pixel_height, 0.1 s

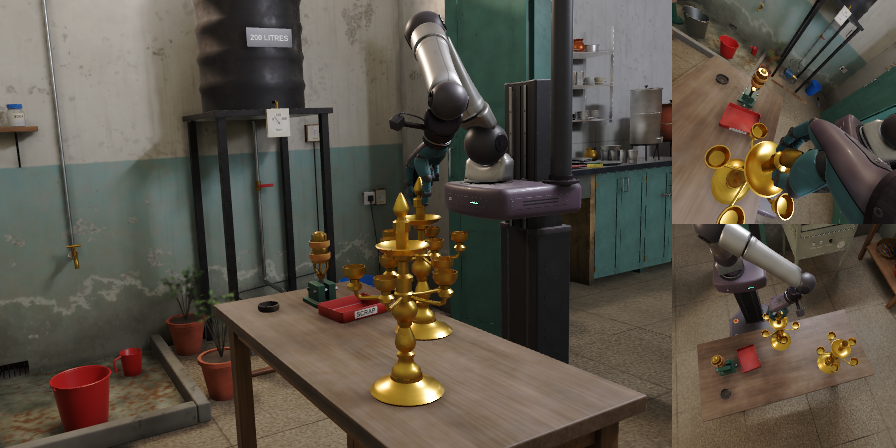R 180 157 1320, 0 100 -1, -29 1 96, 23, tips 14 27 124, 23 66 125, 6 65 125, -10 41 57, -22 41 51. Base. Camera 462, -1 15 99, 100 5 0

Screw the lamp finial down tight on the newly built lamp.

R419198306501534500485t503512497i499494498m500495498r500501499l500500500 B500500500
